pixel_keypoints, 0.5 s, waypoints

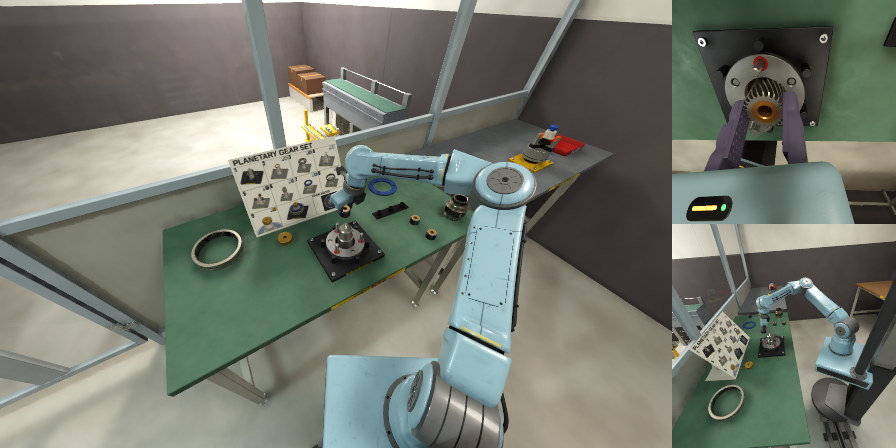R 44 -61 774, -13 57 81, 77 -46 44, 33. Base. Head 2 46. Camera 673, 0 -70 -72

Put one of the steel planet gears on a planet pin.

R510447533502483537506479518 B500500500
